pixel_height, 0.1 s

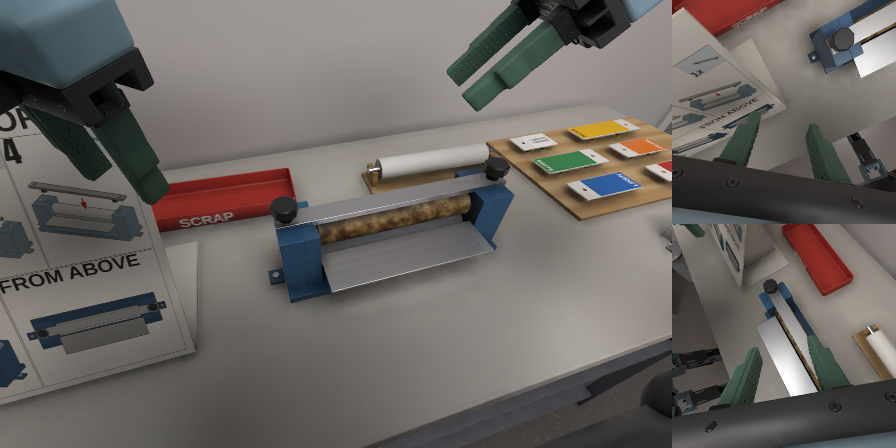R 126 114 305, -64 77 0, 2 2 100, 50. L -165 143 200, -1 99 15, 91 7 -40, 50. Base. Head -16 45. Camera 389, 0 70 71, 100 0 0

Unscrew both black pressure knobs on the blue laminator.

R481097253500501482500 L170176228496505500500 B500500500 E500500
